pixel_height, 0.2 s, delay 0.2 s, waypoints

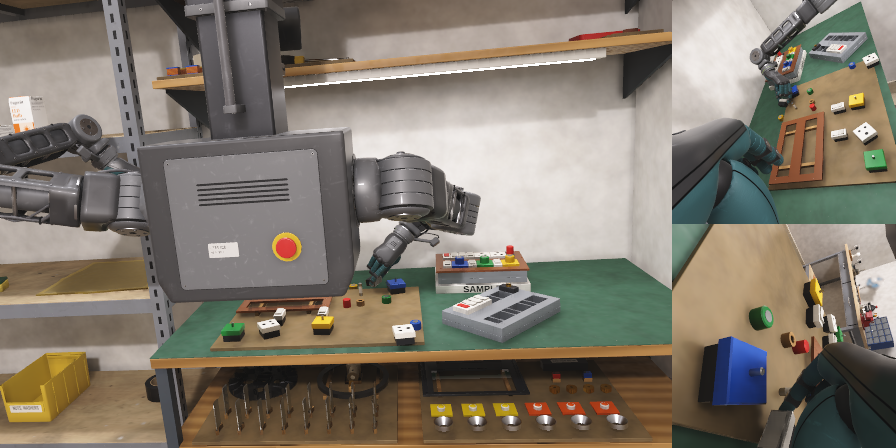R 76 497 1538, -48 82 31, -54 1 -84, 25, tips 15 18 124, 16 71 126, 6 44 69, -10 40 61. L -489 209 1311, -1 100 1, -92 0 -40, 96, tips 15 12 123, 21 -106 124, 4 -106 125, -13 -107 122. Base. Camera 538, -2 21 98, 100 8 0

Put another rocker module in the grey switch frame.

R382265085492517490486t500511498i500489497m500500495r500500497 L141211329 B500500499
